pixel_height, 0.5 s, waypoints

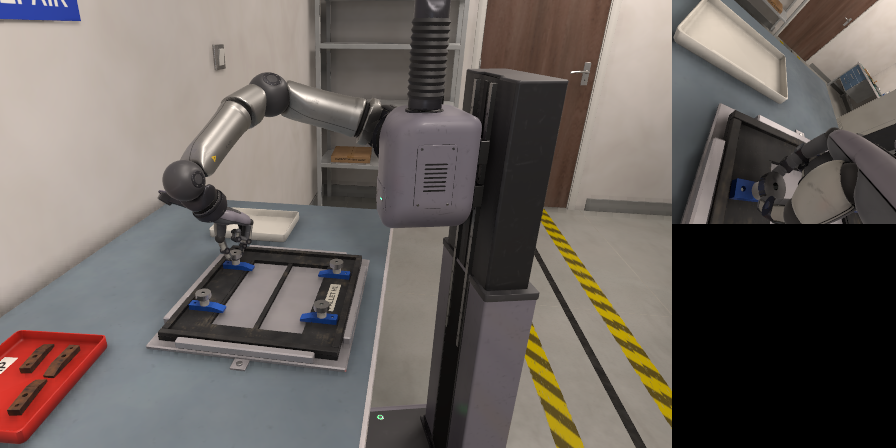R -202 414 817, 0 100 0, 68 0 73, 10, tips 11 23 104, 14 54 105, 5 38 52, -8 37 47. Base. Camera 458, 0 40 92, 100 0 0

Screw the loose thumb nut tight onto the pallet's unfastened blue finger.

R234251043500645500490t503517495i501484494m500499501r500500500 B500501500
